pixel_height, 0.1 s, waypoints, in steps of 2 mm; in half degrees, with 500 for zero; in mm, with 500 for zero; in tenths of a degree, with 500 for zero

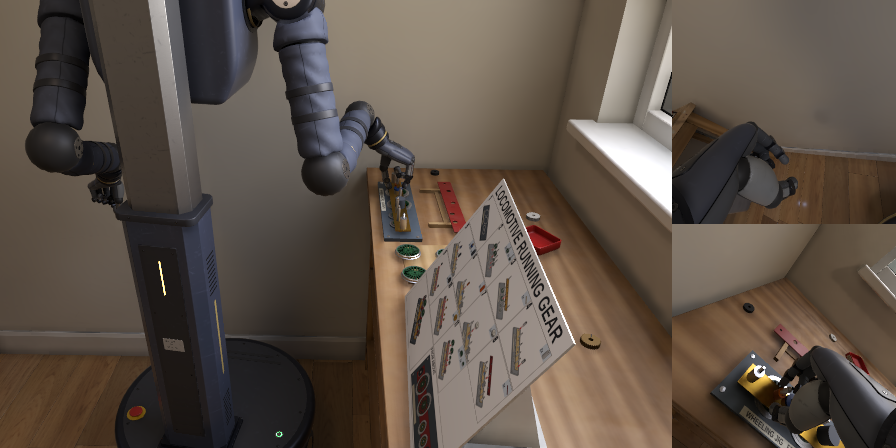R 167 621 1333, 2 100 -1, 99 -2 12, 13, tips 15 26 124, 15 67 126, 7 42 72, -10 41 64, -21 39 59. L -590 712 1340, 0 100 0, 59 0 -81, 10, tips 15 -29 124, 15 -64 126, 6 -44 74, -10 -40 66, -22 -39 59. Base. Camera 1418, 0 49 87, 100 -1 0

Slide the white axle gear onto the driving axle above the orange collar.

R396179404500500500501t500500500i501500500m500501502r500499502l500500500 L116210353500501500500t500500500i500500499m500500498r500500500l500500500 B500500500
